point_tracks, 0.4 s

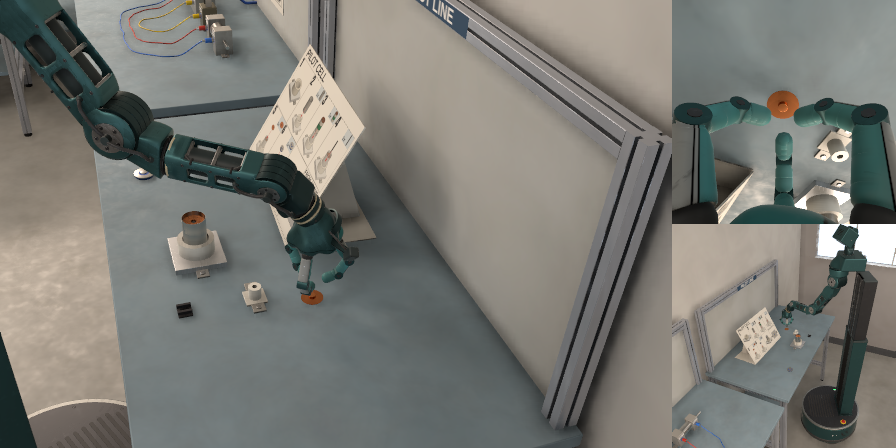R -41 108 1315, -4 82 57, -97 10 -21, 25, tips 0 -23 136, 17 10 137, -17 10 136. Base. Camera 887, 4 -82 -58
0: (314.1, 228.7, 1.246)
1: (324.6, 280.5, 1.319)
2: (300.4, 283.5, 1.310)
3: (0.000, -0.023, 0.136)
4: (0.017, 0.010, 0.137)
5: (-0.017, 0.010, 0.136)
base: (0.000, 0.000, 0.000)

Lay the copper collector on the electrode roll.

0: (313.0, 235.7, 1.257)
1: (322.1, 286.9, 1.330)
2: (301.0, 289.5, 1.322)
3: (0.000, -0.020, 0.136)
4: (0.015, 0.009, 0.135)
5: (-0.016, 0.009, 0.135)
